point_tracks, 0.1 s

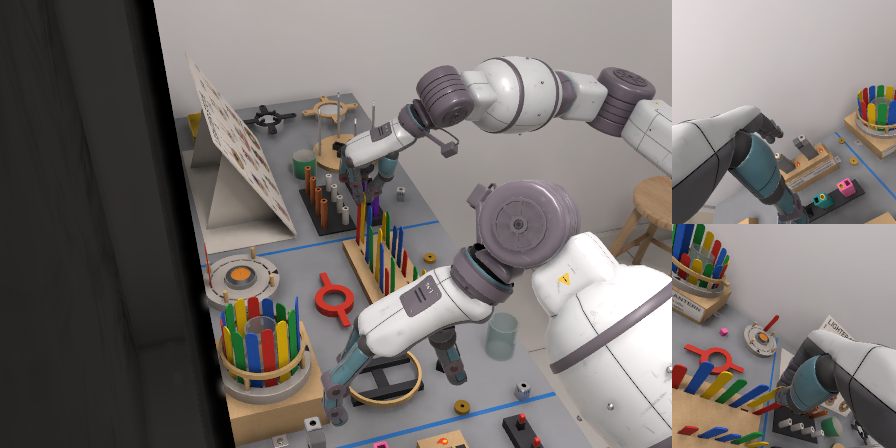R 50 -58 1413, -13 69 71, -99 -3 -14, 0, tips 22 46 153, 26 63 155, 9 54 89. L 68 181 823, 1 79 61, 96 -17 21, 119, tips 22 14 152, 30 -130 154, 6 -130 154. Base. Camera 975, -1 -79 -61
0: (371.2, 145.0, 1.328)
1: (366.3, 193.0, 1.415)
2: (356.0, 192.6, 1.412)
3: (0.022, 0.046, 0.153)
4: (0.026, 0.063, 0.155)
5: (0.009, 0.054, 0.089)
10: (401.5, 307.5, 0.750)
11: (453.8, 371.9, 0.838)
12: (336.5, 399.0, 0.808)
13: (0.022, 0.014, 0.152)
14: (0.030, -0.130, 0.154)
15: (0.006, -0.130, 0.154)
base: (0.000, 0.000, 0.000)

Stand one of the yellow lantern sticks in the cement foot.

0: (356.3, 132.8, 1.298)
1: (351.9, 182.7, 1.385)
2: (341.4, 182.4, 1.381)
3: (0.022, 0.060, 0.149)
4: (0.027, 0.053, 0.151)
5: (0.009, 0.054, 0.085)
10: (401.2, 308.1, 0.750)
11: (453.6, 372.4, 0.838)
12: (336.2, 399.6, 0.808)
